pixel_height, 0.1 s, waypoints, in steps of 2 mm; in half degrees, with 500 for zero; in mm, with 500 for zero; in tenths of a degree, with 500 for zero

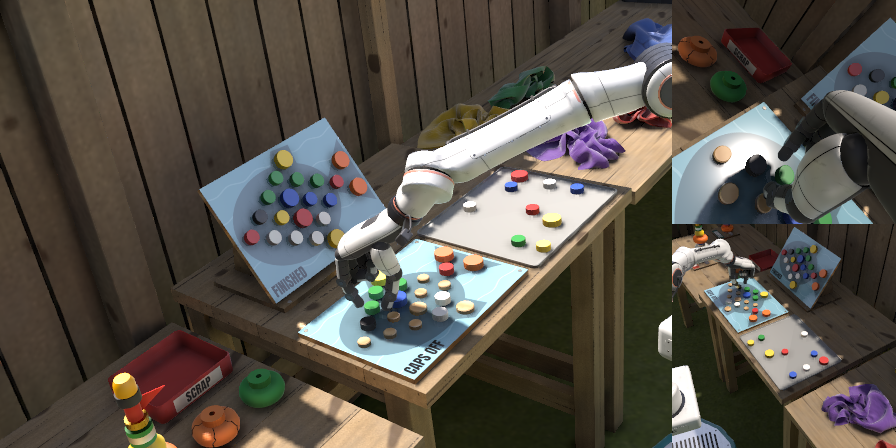R -72 887 1320, -1 100 0, -92 -1 39, 19, tips 22 38 176, 22 95 178, 10 62 94, -14 60 83, -31 58 75. Base. Camera 1764, -8 47 88, 99 16 0

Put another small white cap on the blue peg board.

R378290440500506500501t499499500i499501500m499500508r501498507l500499506 B500500500
